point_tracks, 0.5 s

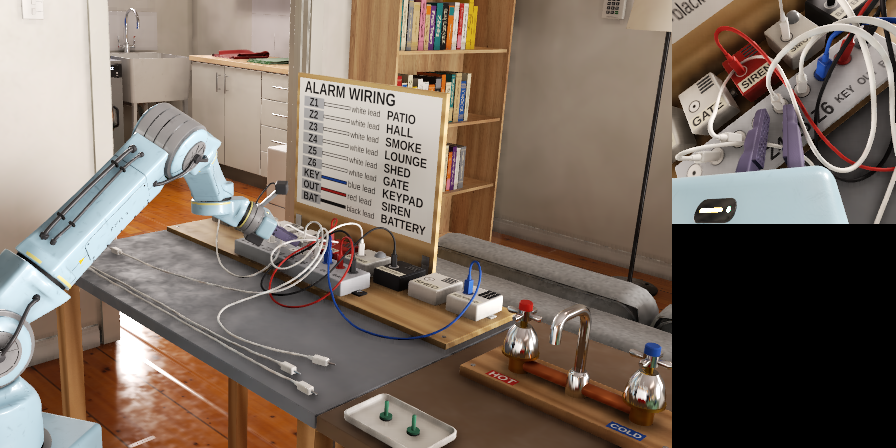R -91 34 1620, 82 45 35, 24 28 -93, 17. Base. Camera 1344, 4 -96 -28
0: (242.5, 213.0, 1.578)
1: (290.1, 236.5, 1.637)
2: (293.4, 241.7, 1.603)
base: (0.000, 0.000, 0.000)

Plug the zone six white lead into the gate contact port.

0: (222.6, 169.5, 1.558)
1: (265.9, 204.4, 1.614)
2: (267.7, 209.1, 1.579)
